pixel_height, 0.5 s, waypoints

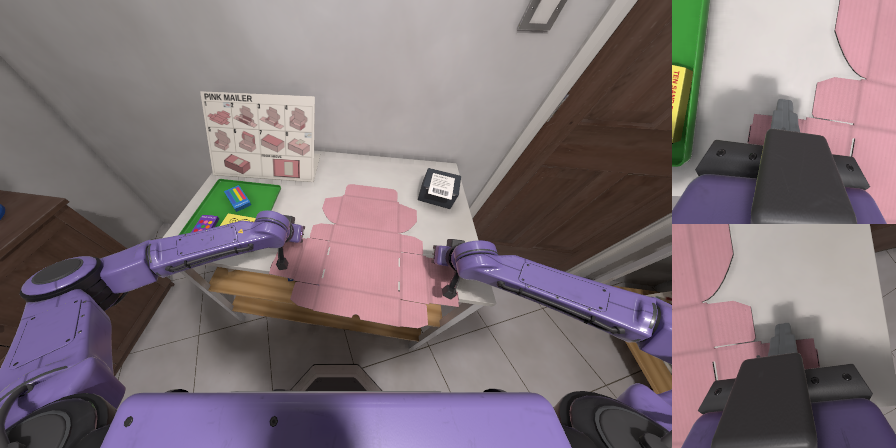R 315 592 343, 9 83 55, 98 1 -17, 0. L -132 592 425, 10 83 55, 98 0 -18, 0. Base. Head 0 52. Camera 610, 0 79 62, 100 0 0

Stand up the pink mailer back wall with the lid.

R442247038491514510501 L295228034497500501500 B500500499
